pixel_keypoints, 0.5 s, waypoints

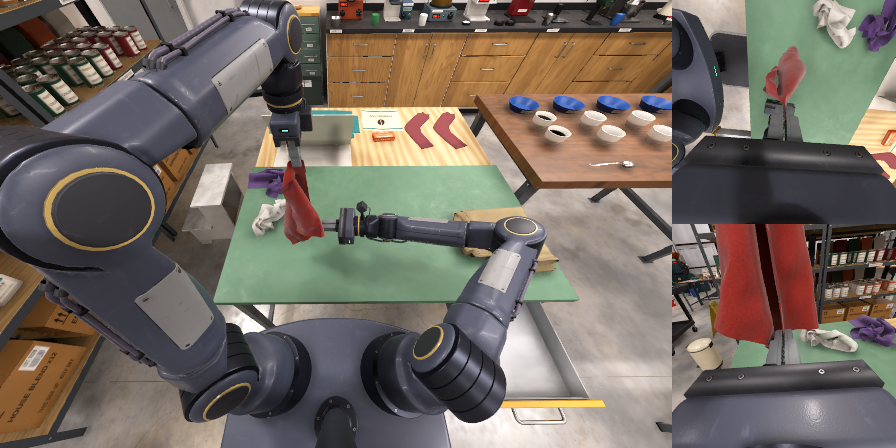R -61 4 720, -99 -2 13, 9 -82 56, 2. L -89 -143 501, 2 58 82, -3 -82 58, 2. Base. Head 0 55. Camera 1591, 0 -57 -82

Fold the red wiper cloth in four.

R531491447495503486495497479 L428332511451402511449415504
